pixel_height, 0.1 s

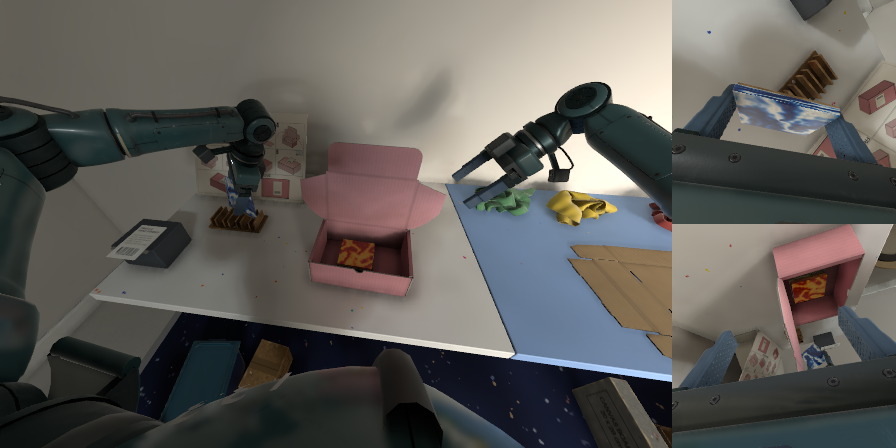R 284 272 422, -61 79 8, -20 -5 -98, 108. L -253 323 466, -48 87 9, -38 -30 88, 89. Base. Head 13 42. Camera 495, 0 67 74, 100 0 0

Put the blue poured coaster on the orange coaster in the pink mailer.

R464187223 L244199173508489487490 B500500500
